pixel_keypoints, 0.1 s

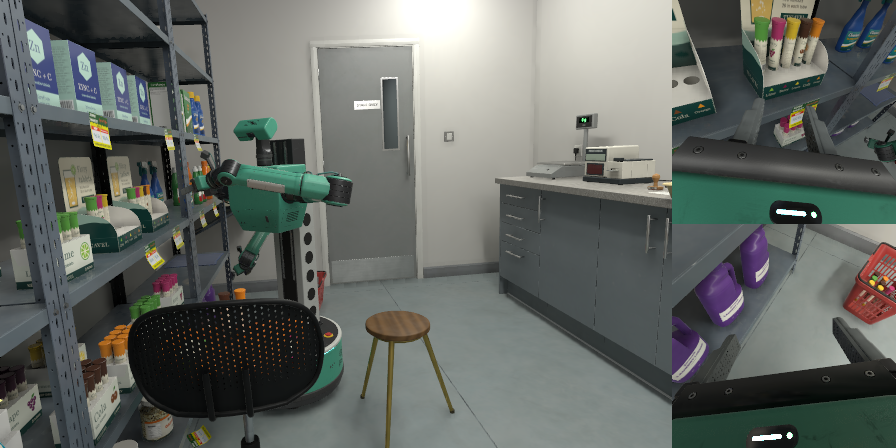R -521 270 2373, -31 45 84, 75 -42 51, 110. L -533 -121 1564, -82 26 51, 48 -17 86, 46. Base. Camera 1170, -5 -98 -17

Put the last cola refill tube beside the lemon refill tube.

R409559500396580500416563500 L387441486368456480356460477 B500500500
